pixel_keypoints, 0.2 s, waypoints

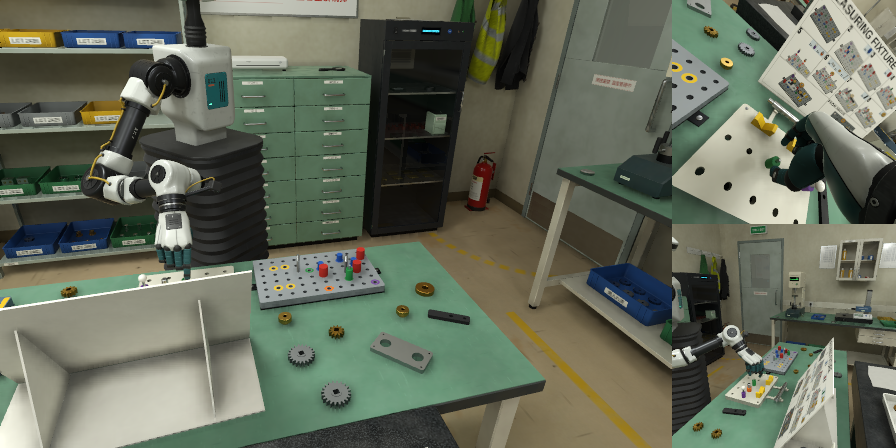R -352 107 990, -2 90 44, 30 43 -85, 22, tips 15 21 124, 15 72 125, 6 44 74, -10 40 66, -21 39 60. Base. Camera 624, 3 -89 -45

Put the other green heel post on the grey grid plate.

R340501501348562498347574504t500500500i499500500m500500500r500500500l500500500 B500500500
